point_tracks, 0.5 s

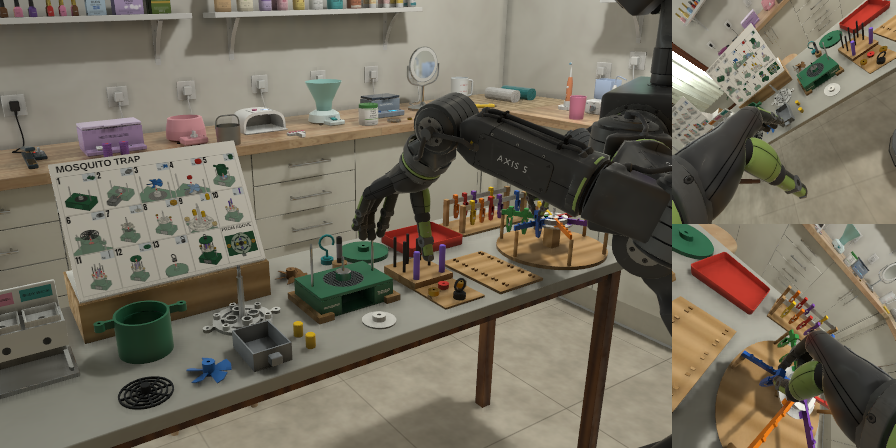R 539 -35 1648, 3 94 33, -48 -27 83, 2, tips 15 34 124, 16 57 125, 7 45 62, -11 43 56, -22 42 51. L 99 27 930, 3 94 33, 56 26 -78, 96, tips 15 12 123, 21 -106 124, 4 -106 125, -13 -107 122, -28 -104 102. Base. Camera 646, -2 -94 -33
0: (539.9, 166.2, 1.608)
1: (539.5, 210.9, 1.639)
2: (533.4, 208.9, 1.657)
3: (0.015, 0.034, 0.124)
4: (0.016, 0.057, 0.125)
5: (0.007, 0.045, 0.062)
6: (-0.011, 0.043, 0.056)
7: (-0.022, 0.042, 0.051)
10: (400.9, 163.1, 0.890)
11: (426.4, 252.0, 0.885)
12: (376.7, 230.3, 0.976)
13: (0.015, 0.012, 0.123)
14: (0.021, -0.106, 0.124)
15: (0.004, -0.106, 0.125)
16: (-0.013, -0.107, 0.122)
17: (-0.028, -0.104, 0.102)
base: (0.000, 0.000, 0.000)

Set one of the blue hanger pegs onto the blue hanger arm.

0: (539.8, 167.2, 1.610)
1: (539.1, 211.8, 1.641)
2: (533.5, 209.9, 1.658)
3: (0.016, 0.044, 0.121)
4: (0.018, 0.046, 0.121)
6: (-0.010, 0.043, 0.056)
10: (400.9, 163.2, 0.890)
11: (426.5, 252.1, 0.884)
12: (376.7, 230.4, 0.975)
